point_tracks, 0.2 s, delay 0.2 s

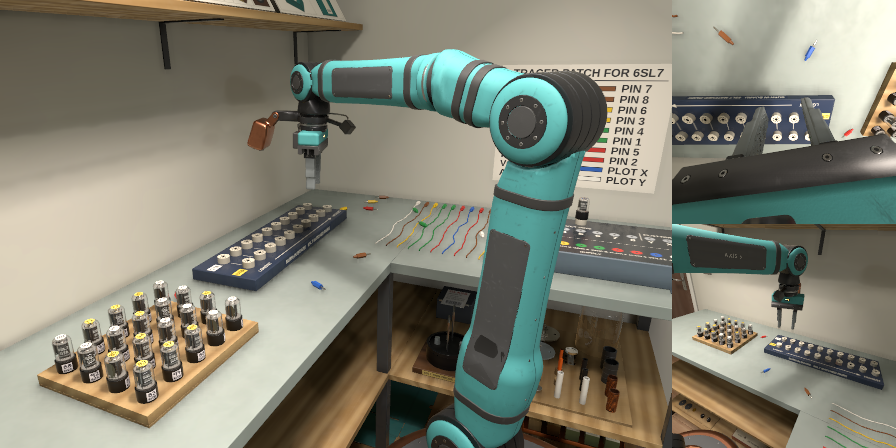R -53 -100 1140, -2 94 34, -17 33 -93, 42. Base. Camera 514, -2 -95 -33
0: (312.5, 128.6, 1.099)
1: (315.1, 177.0, 1.168)
2: (309.4, 183.6, 1.111)
base: (0.000, 0.000, 0.000)

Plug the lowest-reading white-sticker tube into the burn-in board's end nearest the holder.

0: (284.1, 146.7, 1.025)
1: (287.8, 197.1, 1.095)
2: (279.0, 205.2, 1.038)
